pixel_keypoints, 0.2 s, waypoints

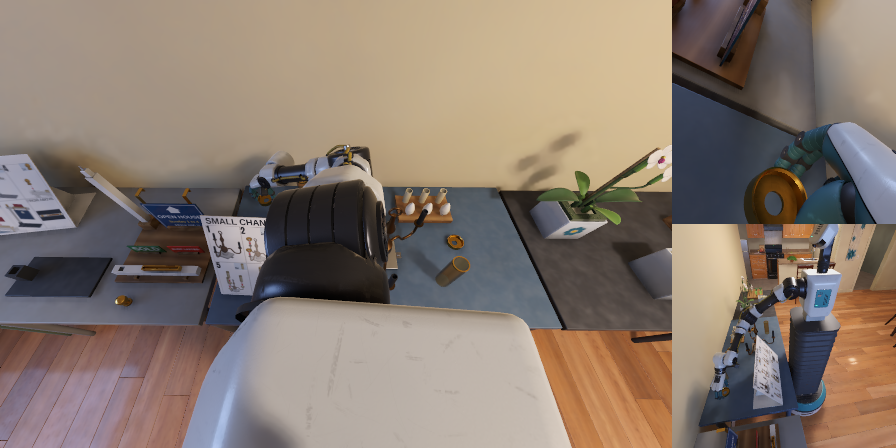R -282 -103 924, 0 53 85, -96 -24 16, 53, tips 15 13 124, 24 81 125, 7 81 125, -10 40 59, -21 39 53. Base. Head -86 57. Camera 1547, 0 -54 -84

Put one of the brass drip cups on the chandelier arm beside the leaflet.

R399413393419448415403451396t501514498i499492499m500492498r499501498l500501498 B500500500 E503500
